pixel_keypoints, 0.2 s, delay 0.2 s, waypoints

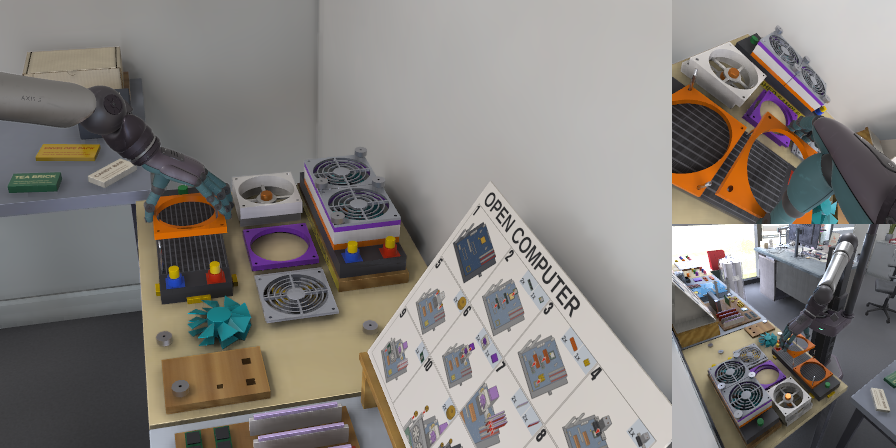R -256 -19 1382, 3 88 48, 97 -13 19, 96, tips 15 -19 119, 21 113 120, 4 112 122, -12 112 120, -28 105 102. Base. Camera 848, 2 -84 -54

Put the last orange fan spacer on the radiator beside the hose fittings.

R346404508320505507386492507t498504501i500496502m500497500r500497501l500500500 B499500500
